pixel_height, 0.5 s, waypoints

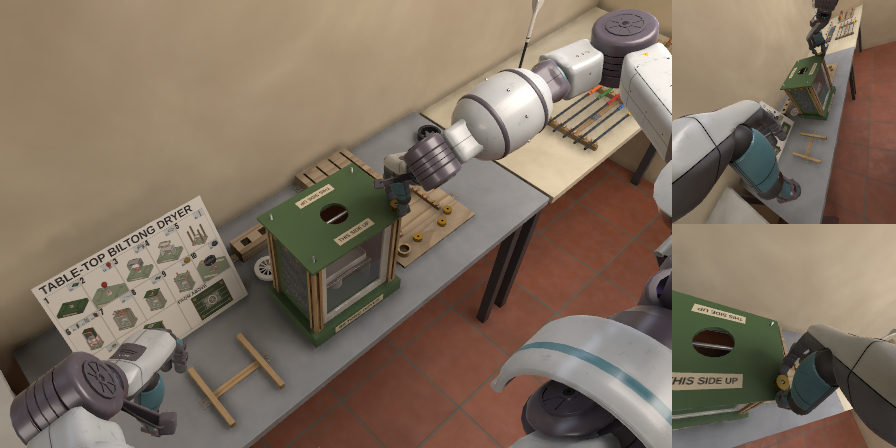R 135 942 891, 1 100 0, -18 0 98, 15, tips 16 34 153, 28 82 154, 9 55 87. L -253 803 372, 0 100 0, -8 0 -100, 77, tips 21 -9 154, 30 -106 155, 6 -107 154. Base. Camera 1241, 0 75 66, 100 0 0

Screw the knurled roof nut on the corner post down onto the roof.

R396201299500500500485t494518499i508482498m500500500 L165392439t500500500i500500500m500500500 B500500500
